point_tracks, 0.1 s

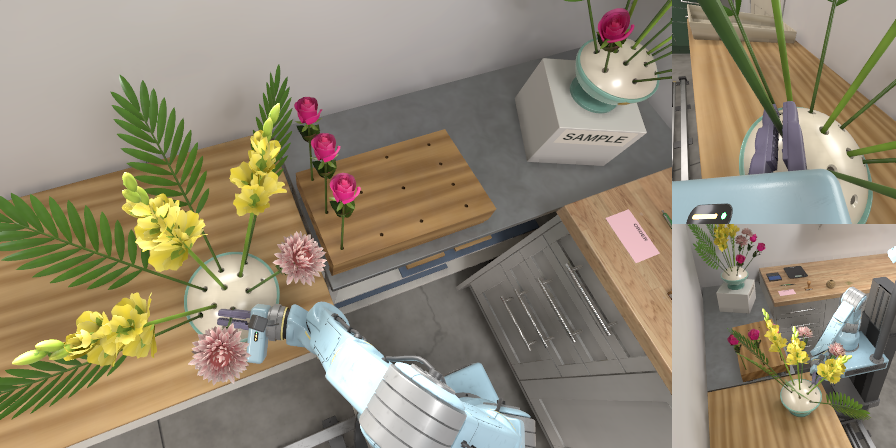R -215 178 780, -99 -12 4, 12 -99 -2, 6. Base. Camera 1793, 7 -39 -92
0: (285.2, 322.8, 0.775)
1: (223.4, 321.4, 0.780)
2: (224.9, 308.4, 0.780)
base: (0.000, 0.000, 0.000)

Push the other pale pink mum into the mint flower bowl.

0: (285.1, 322.3, 0.776)
1: (223.2, 322.9, 0.781)
2: (225.1, 306.1, 0.781)
